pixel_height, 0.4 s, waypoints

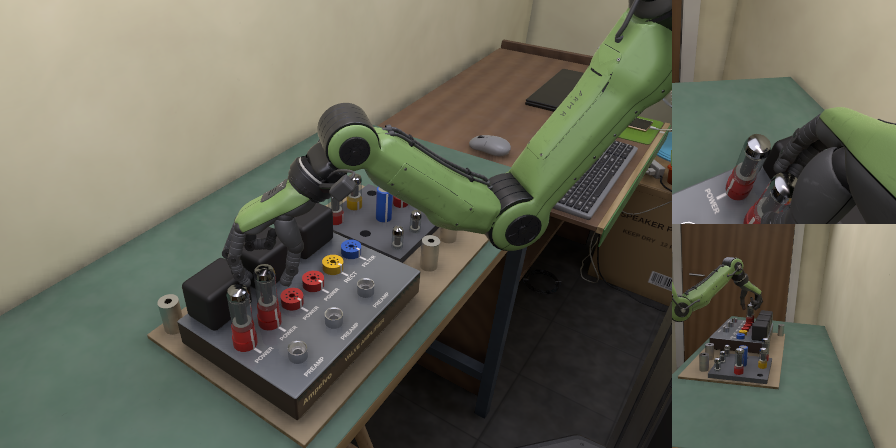R -103 501 584, -4 98 -18, -100 -3 4, 39, tips 16 20 124, 24 73 125, 7 74 126, -10 40 65. Base. Camera 653, -1 58 81, 100 1 0

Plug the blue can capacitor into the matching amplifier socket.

R259224237500500500499t500500500i501500500m500500500r500500500
